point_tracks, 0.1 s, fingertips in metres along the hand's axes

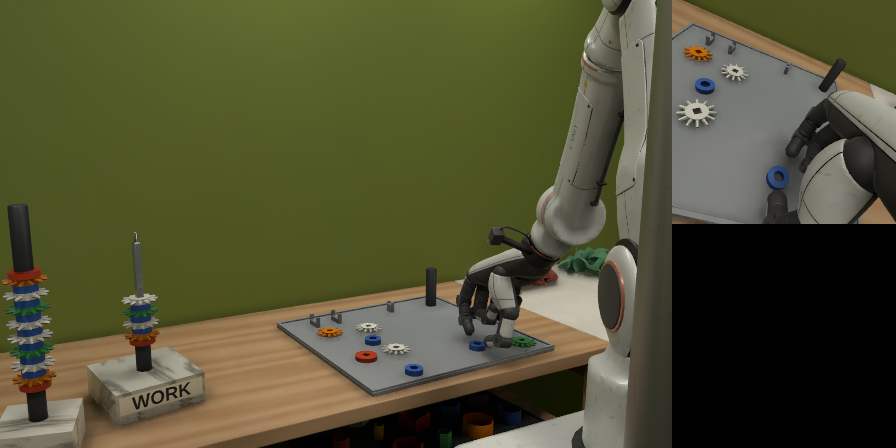R 253 208 1186, -19 97 12, -31 -17 93, 30, tips 23 31 156, 23 102 158, 9 62 105, -14 57 94, -30 56 84. Base. Camera 448, -1 -98 -19
0: (492.5, 274.9, 1.172)
1: (485.0, 345.0, 1.163)
2: (470.6, 335.5, 1.209)
3 thumb: (0.023, 0.031, 0.156)
4 index: (0.023, 0.102, 0.158)
5 middle: (0.009, 0.062, 0.105)
6 ring: (-0.014, 0.057, 0.094)
7 little: (-0.030, 0.056, 0.084)
base: (0.000, 0.000, 0.000)

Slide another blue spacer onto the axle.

0: (492.1, 274.8, 1.172)
1: (484.1, 344.6, 1.164)
2: (470.7, 335.7, 1.208)
3 thumb: (0.024, 0.034, 0.154)
4 index: (0.024, 0.099, 0.156)
